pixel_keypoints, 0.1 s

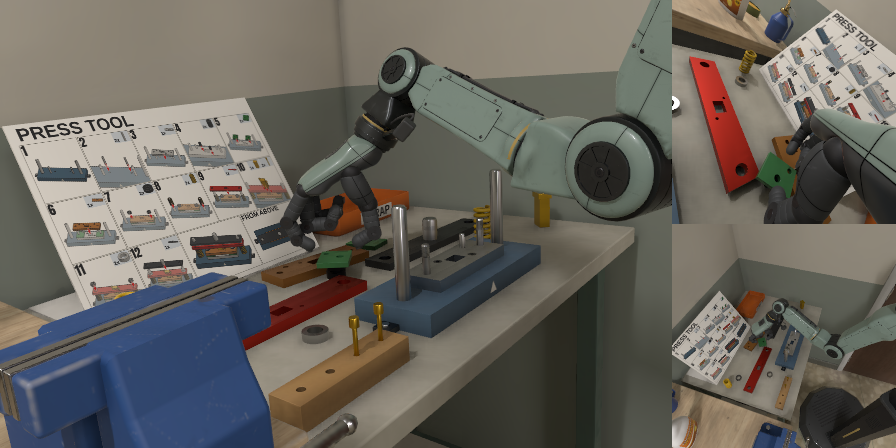R -2 35 919, 9 97 25, -99 6 12, 33, tips 21 21 133, 21 93 134, 8 52 89, -13 49 79. Base. Camera 306, -8 -97 -24

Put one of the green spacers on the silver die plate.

R489403498516522497478526498t501499500i500500500m500500500r500499500 B500500500
